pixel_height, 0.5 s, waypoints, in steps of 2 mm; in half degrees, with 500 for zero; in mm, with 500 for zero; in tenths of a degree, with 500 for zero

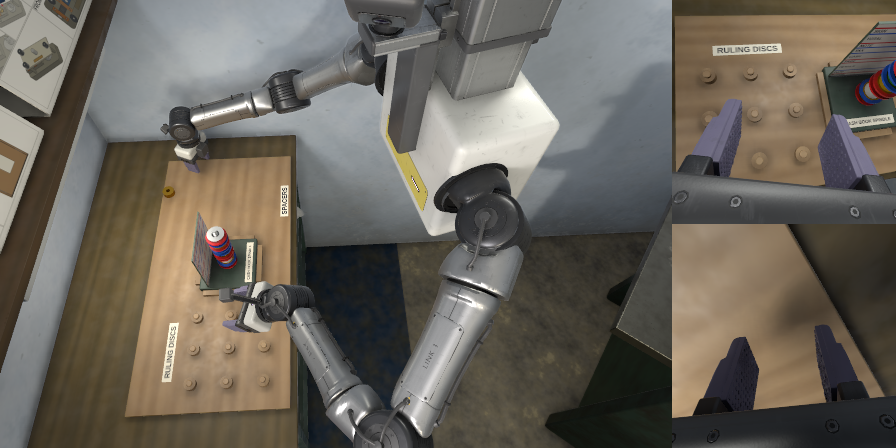R -446 1157 917, 0 100 0, 37 0 93, 49. L -225 981 358, -75 64 16, 21 0 98, 66. Base. Camera 2068, 0 86 51, 100 1 0

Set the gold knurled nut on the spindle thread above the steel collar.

R197161456500500500500 L237309544500500500500 B503447581
